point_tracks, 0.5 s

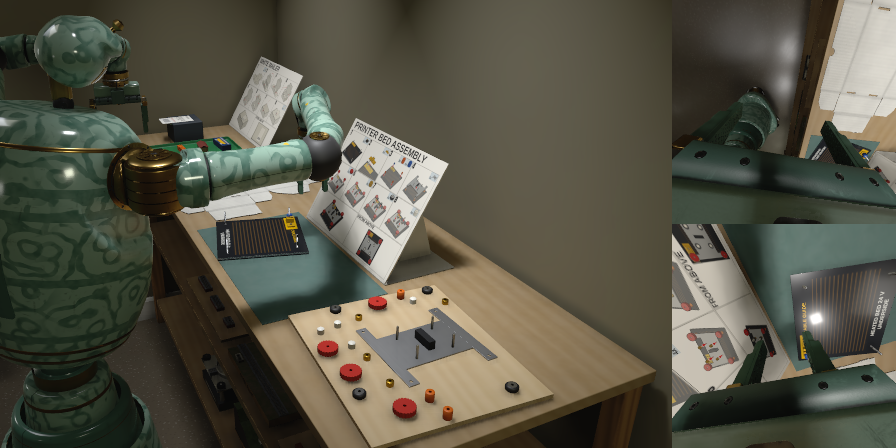R -57 -90 1610, 0 91 42, -96 11 -25, 51. L -565 -249 1720, -1 91 41, 94 -13 31, 110. Base. Camera 720, 1 -91 -41
0: (311.1, 139.8, 1.559)
1: (325.5, 185.0, 1.619)
2: (297.8, 187.8, 1.601)
10: (115.0, 83.0, 1.671)
11: (146.3, 126.4, 1.740)
12: (94.9, 130.6, 1.700)
base: (0.000, 0.000, 0.000)

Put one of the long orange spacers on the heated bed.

0: (340.0, 154.5, 1.463)
1: (353.5, 202.0, 1.523)
2: (324.8, 205.6, 1.502)
10: (115.1, 83.0, 1.671)
11: (146.3, 126.4, 1.740)
12: (94.9, 130.6, 1.700)
